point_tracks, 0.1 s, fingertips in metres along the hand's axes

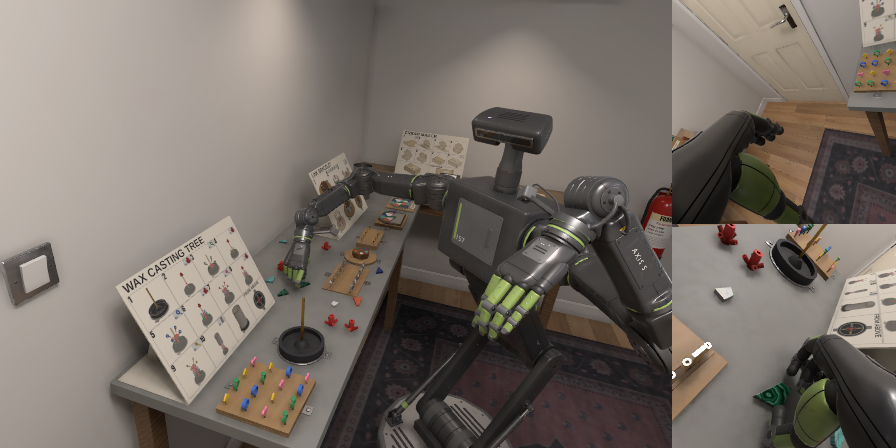R -117 199 1346, -8 92 40, -17 38 -91, 23, tips 16 21 106, 16 73 108, 6 44 74, -10 40 66, -21 39 60. L 275 146 653, -8 92 39, 89 -12 44, 96, tips 15 12 123, 21 -106 124, 4 -106 125, -13 -107 122, -28 -104 102. Base. Camera 736, 7 -91 -40
0: (301.4, 250.9, 1.298)
1: (301.3, 279.8, 1.365)
2: (298.1, 286.5, 1.326)
3 thumb: (0.016, 0.021, 0.106)
4 index: (0.016, 0.073, 0.108)
5 middle: (0.006, 0.044, 0.074)
6 ring: (-0.010, 0.040, 0.066)
7 little: (-0.021, 0.039, 0.060)
10: (525.6, 247.2, 0.606)
11: (530.6, 306.3, 0.679)
12: (479.8, 321.9, 0.627)
13 thumb: (0.015, 0.012, 0.123)
14 index: (0.021, -0.106, 0.124)
15 middle: (0.004, -0.106, 0.125)
16 ring: (-0.013, -0.107, 0.122)
17 little: (-0.028, -0.104, 0.102)
base: (0.000, 0.000, 0.000)

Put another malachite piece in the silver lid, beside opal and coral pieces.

0: (301.3, 252.2, 1.302)
1: (301.1, 281.1, 1.368)
2: (298.0, 287.7, 1.329)
4 index: (0.017, 0.074, 0.108)
